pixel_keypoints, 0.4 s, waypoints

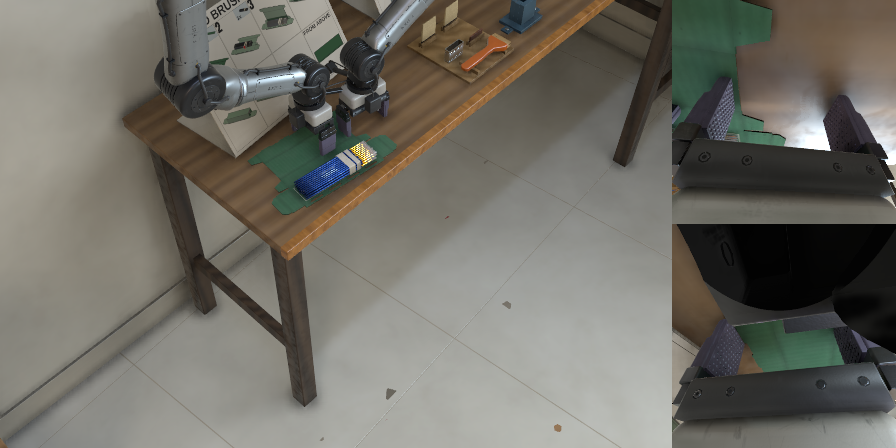R -51 -200 1914, 5 64 76, 62 58 -53, 94. L 61 -241 1943, 3 63 78, 80 -48 35, 93. Base. Camera 1378, -3 -63 -78

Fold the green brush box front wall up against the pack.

R474310498463351498494391498 L524290504547329504505366505 B500500500
